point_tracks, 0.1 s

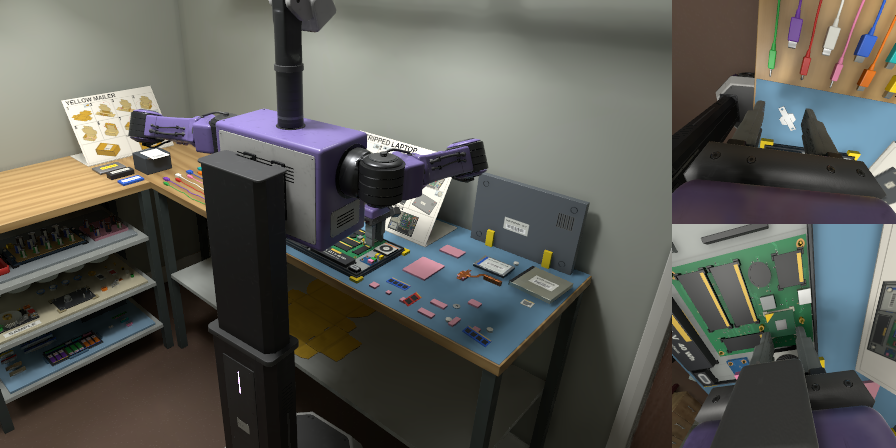R 122 48 1699, -2 89 46, 70 -31 64, 34. L -257 -63 1806, -2 89 45, 70 -31 65, 52. Base. Camera 840, 1 -89 -45
0: (375.8, 204.0, 1.644)
1: (368.0, 241.1, 1.681)
2: (379.1, 235.5, 1.716)
10: (256.8, 170.7, 1.753)
11: (267.0, 201.1, 1.830)
12: (250.0, 207.3, 1.783)
base: (0.000, 0.000, 0.000)

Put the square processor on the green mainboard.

0: (375.5, 204.1, 1.643)
1: (366.4, 242.0, 1.677)
2: (380.6, 234.7, 1.721)
10: (257.0, 170.7, 1.753)
11: (267.1, 201.1, 1.830)
12: (250.1, 207.3, 1.783)
